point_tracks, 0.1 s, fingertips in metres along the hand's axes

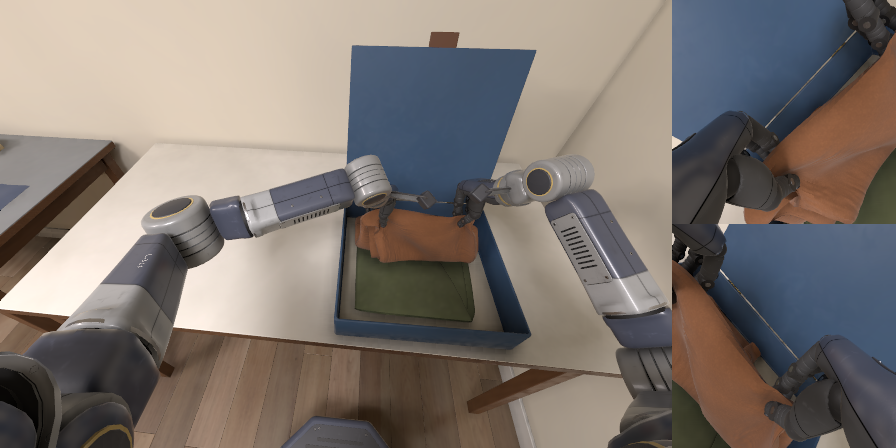R 295 -15 650, -3 66 75, -24 -73 64, 2, tips 19 33 124, 21 50 126, 8 49 125, -13 47 121, -28 87 110. L 120 -10 678, 5 67 74, -37 70 -61, 3, tips 17 -38 124, 21 -56 126, 5 -55 126, -13 -51 123, -28 -50 109. Base. Head 5 48. Camera 1442, 0 -67 -75
0: (480.6, 176.9, 0.560)
1: (461.3, 220.0, 0.643)
2: (456.4, 213.4, 0.657)
3 thumb: (0.019, 0.033, 0.124)
4 index: (0.021, 0.050, 0.126)
5 middle: (0.008, 0.049, 0.125)
6 ring: (-0.013, 0.047, 0.121)
7 little: (-0.028, 0.087, 0.110)
10: (387.5, 181.2, 0.589)
11: (382.1, 222.2, 0.671)
12: (384.5, 215.8, 0.685)
13 thumb: (0.017, -0.038, 0.124)
14 index: (0.021, -0.056, 0.126)
15 middle: (0.005, -0.055, 0.126)
16 ring: (-0.013, -0.051, 0.123)
17 little: (-0.028, -0.050, 0.109)
base: (0.000, 0.000, 0.000)
head: (0.089, 0.839)

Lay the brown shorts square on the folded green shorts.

0: (480.1, 178.2, 0.560)
1: (460.7, 220.9, 0.644)
2: (456.2, 214.8, 0.656)
3 thumb: (0.021, 0.074, 0.103)
4 index: (0.018, 0.025, 0.112)
5 middle: (0.005, 0.038, 0.120)
6 ring: (-0.013, 0.048, 0.121)
7 little: (-0.027, 0.088, 0.110)
10: (387.6, 182.4, 0.589)
11: (382.2, 222.8, 0.672)
12: (384.4, 217.2, 0.684)
13 thumb: (0.021, -0.078, 0.101)
14 index: (0.019, -0.032, 0.114)
15 middle: (0.005, -0.043, 0.119)
16 ring: (-0.012, -0.048, 0.122)
